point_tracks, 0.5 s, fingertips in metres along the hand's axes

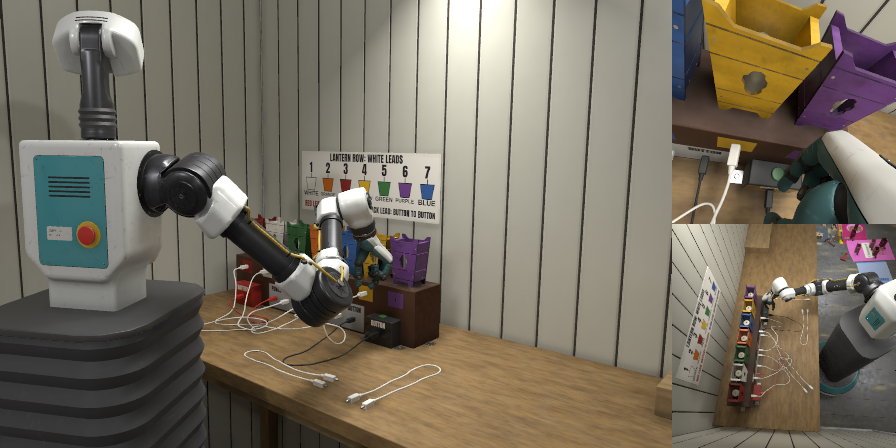R 75 152 1513, -29 94 17, 87 19 46, 11, tips 15 28 124, 15 66 125, 7 43 74, -10 40 66, -21 39 60. Base. Camera 530, 0 -99 -14
0: (378.7, 238.3, 1.493)
1: (359.3, 281.5, 1.506)
2: (369.7, 283.2, 1.520)
3 thumb: (0.015, 0.028, 0.124)
4 index: (0.015, 0.066, 0.125)
5 middle: (0.007, 0.043, 0.074)
6 ring: (-0.010, 0.040, 0.066)
7 little: (-0.021, 0.039, 0.060)
base: (0.000, 0.000, 0.000)

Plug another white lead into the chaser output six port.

0: (388.8, 252.7, 1.479)
1: (364.7, 294.2, 1.452)
2: (369.9, 297.3, 1.478)
3 thumb: (0.015, 0.027, 0.124)
